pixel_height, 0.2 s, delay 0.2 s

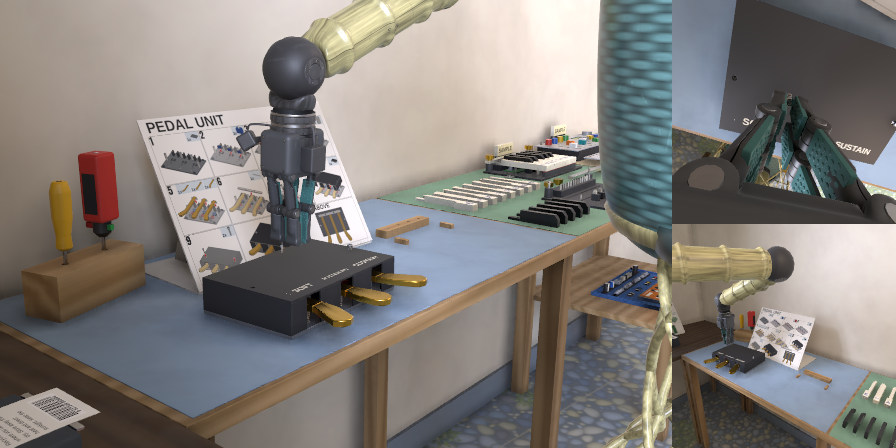R -65 302 1110, -4 100 3, 60 0 80, 8. Camera 432, 0 26 97, 100 0 0

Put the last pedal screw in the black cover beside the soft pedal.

R264245124500499501492
